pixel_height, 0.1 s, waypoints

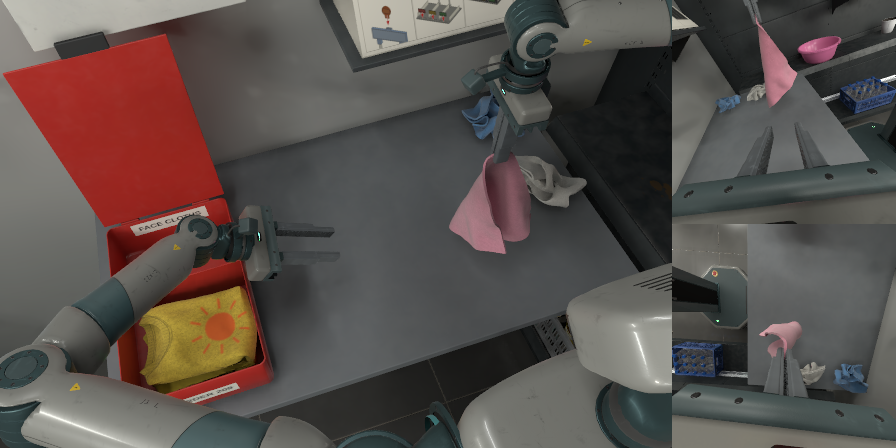R 241 757 633, 0 100 0, -22 0 98, 3. L -64 911 552, 84 48 24, 20 14 -97, 40. Base. Camera 1126, -5 83 55, 100 6 0

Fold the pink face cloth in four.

R480151376500500501497 L339241201495495487500 B500500500
